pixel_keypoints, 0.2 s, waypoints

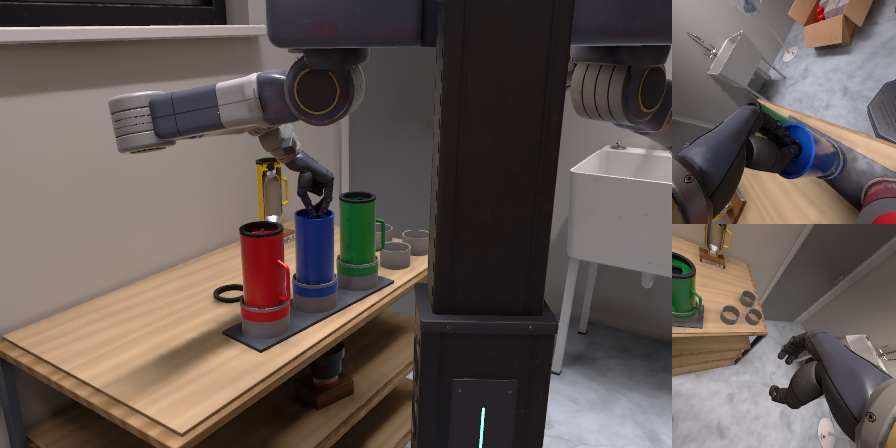R 403 -162 1296, 1 95 31, -22 -30 93, 43, tips 15 17 124, 24 76 125, 6 76 125, -10 40 66, -22 39 59. L -46 -27 1306, -5 93 36, -94 8 -34, 0, tips 25 -40 123, 24 -58 127, 5 -43 117, -10 -43 56, -22 -42 51. Base. Camera 615, -1 -95 -31

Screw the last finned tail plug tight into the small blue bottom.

R690301500692390503678382498t500500500i500500500m500500500r500500500l501500500 L480405502473486500481485500t498477489i497515494m500502498r500500500l501501500 B500500500
